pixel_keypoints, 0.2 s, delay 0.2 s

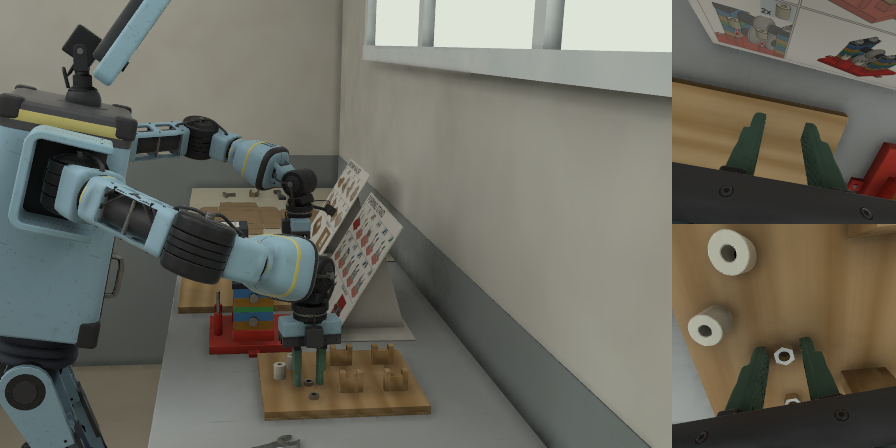R -52 293 1542, -3 98 20, 96 -3 26, 31. L -95 98 2094, -2 98 22, 14 22 -97, 35. Base. Camera 648, 3 -98 -22

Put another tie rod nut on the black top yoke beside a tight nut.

R473639500465730502479728498 L463487500 B500500500
